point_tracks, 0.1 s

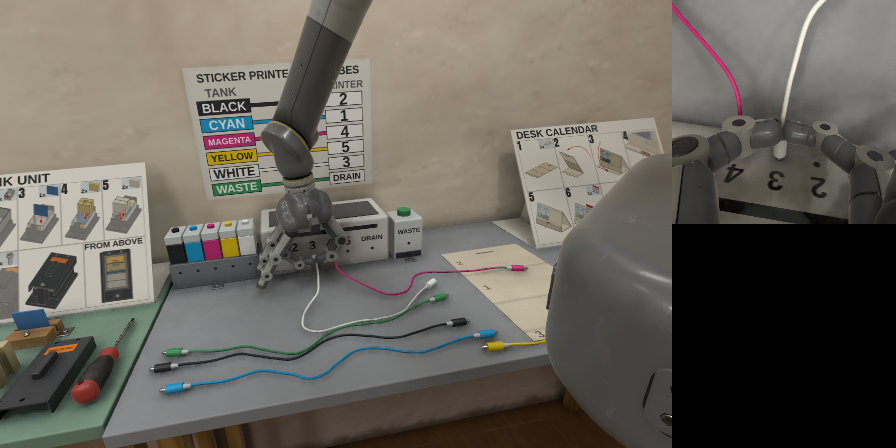R -45 86 790, 14 88 45, -96 23 -15, 0, tips 0 -14 158, 30 117 163, 0 8 160, -30 117 163. Base. Camera 405, -6 -93 -36
0: (304.4, 213.2, 0.736)
1: (318.8, 261.8, 0.791)
2: (309.9, 264.1, 0.788)
3: (0.000, -0.014, 0.158)
4: (0.030, 0.117, 0.163)
5: (0.000, 0.008, 0.160)
6: (-0.030, 0.117, 0.163)
base: (0.000, 0.000, 0.000)

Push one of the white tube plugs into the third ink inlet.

0: (304.3, 212.5, 0.741)
1: (318.6, 260.8, 0.796)
2: (309.7, 263.0, 0.793)
3: (0.000, -0.011, 0.156)
5: (0.000, 0.003, 0.158)
